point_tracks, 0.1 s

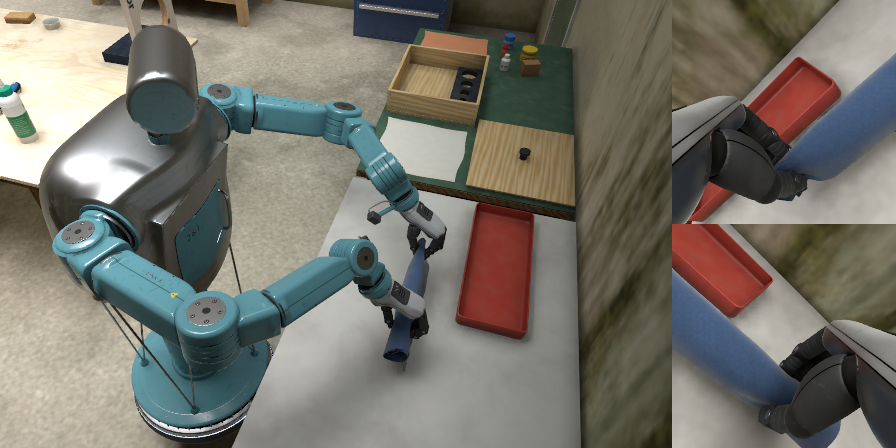R 135 208 1026, 0 69 72, 95 23 -22, 23, tips 15 26 124, 21 63 125, 4 64 126. L 199 65 1154, 0 70 72, -95 -23 22, 3, tips 16 -34 125, 21 -52 126, 5 -51 126. Base. Camera 962, 0 -70 -72
0: (407.3, 289.9, 0.940)
1: (391.2, 322.4, 1.031)
2: (411.7, 328.1, 1.021)
3: (0.015, 0.026, 0.124)
4: (0.021, 0.063, 0.125)
5: (0.004, 0.064, 0.126)
10: (428.9, 214.4, 1.068)
11: (417.2, 250.3, 1.157)
12: (426.9, 252.7, 1.152)
13: (0.016, -0.034, 0.125)
14: (0.021, -0.052, 0.126)
15: (0.005, -0.051, 0.126)
base: (0.000, 0.000, 0.000)

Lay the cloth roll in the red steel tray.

0: (407.6, 290.0, 0.940)
1: (395.0, 323.5, 1.029)
2: (408.3, 327.2, 1.023)
3: (0.016, 0.037, 0.122)
4: (0.020, 0.055, 0.123)
5: (0.004, 0.060, 0.124)
10: (429.2, 214.4, 1.068)
11: (417.9, 250.5, 1.156)
12: (426.5, 252.6, 1.152)
13: (0.017, -0.058, 0.117)
14: (0.020, -0.038, 0.120)
15: (0.005, -0.043, 0.122)
base: (0.006, 0.006, 0.001)
